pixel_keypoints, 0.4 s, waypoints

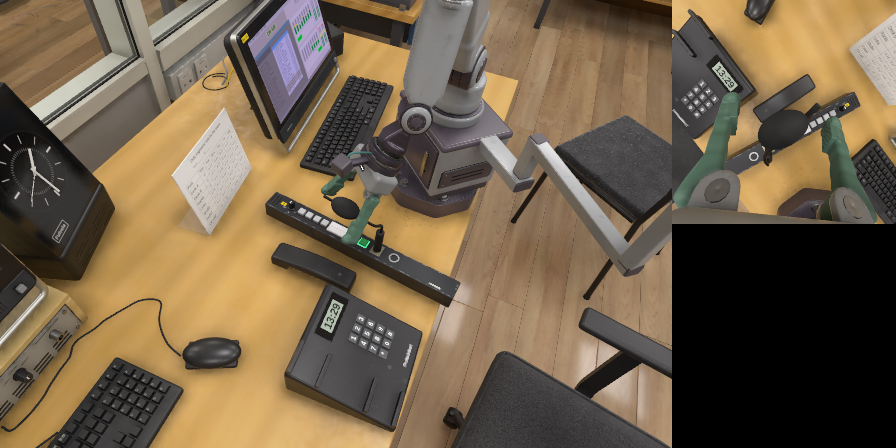R 8 -20 786, -50 65 57, -32 -75 58, 100. Camera 799, 4 -62 -78

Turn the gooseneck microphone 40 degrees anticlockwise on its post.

R546421478523539477495462476
